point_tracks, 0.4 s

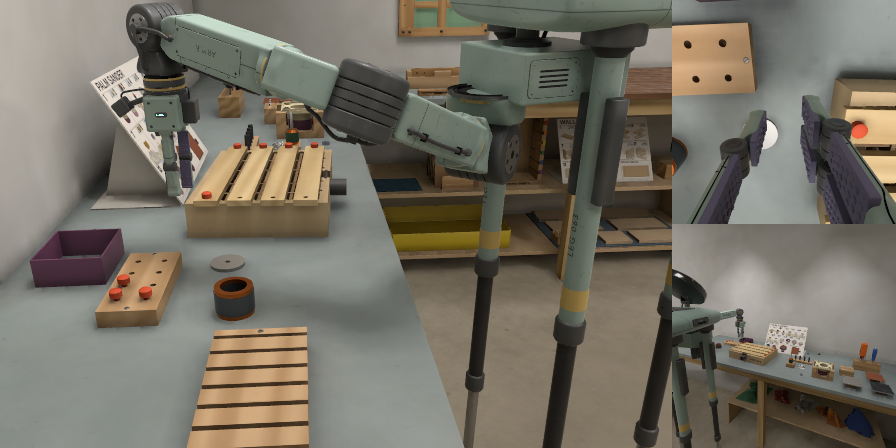R -265 -71 1023, 2 92 39, -1 -39 92, 29. Base. Camera 455, -1 -93 -38
0: (166.8, 108.2, 0.976)
1: (172.1, 184.9, 1.001)
2: (178.8, 175.4, 1.045)
base: (0.000, 0.000, 0.000)

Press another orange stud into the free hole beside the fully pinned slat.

0: (130.0, 129.5, 0.897)
1: (137.1, 212.4, 0.919)
2: (145.3, 201.1, 0.964)
